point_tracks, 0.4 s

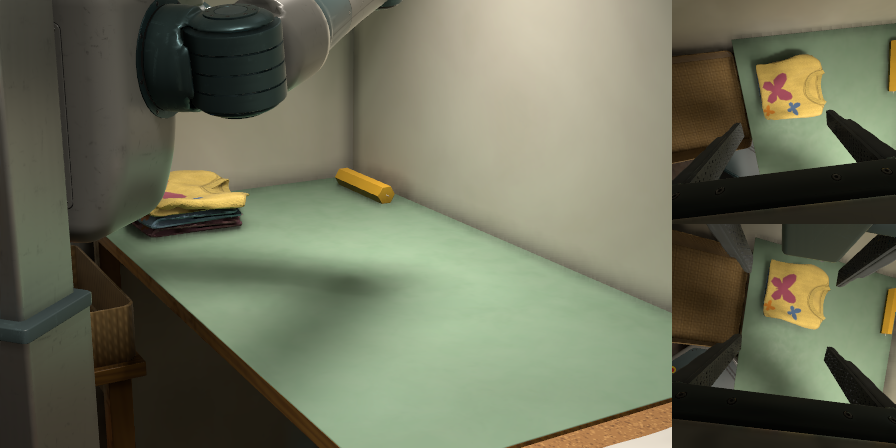R -272 -224 1676, 2 82 57, 86 -30 41, 128. L -330 -255 1775, 13 90 41, 86 -31 41, 128. Base. Camera 1332, 0 -96 -29
0: (161.5, 19.2, 1.607)
1: (127.4, 98.6, 1.645)
2: (210.6, 76.3, 1.706)
10: (131.7, 9.3, 1.725)
11: (185.0, 66.9, 1.805)
12: (105.7, 87.9, 1.744)
base: (0.000, 0.000, 0.000)

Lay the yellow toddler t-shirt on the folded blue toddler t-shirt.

0: (162.3, 17.9, 1.606)
1: (127.9, 97.4, 1.644)
2: (211.2, 75.5, 1.705)
10: (132.1, 8.4, 1.724)
11: (185.2, 66.3, 1.803)
12: (105.8, 87.0, 1.742)
base: (0.000, 0.000, 0.001)
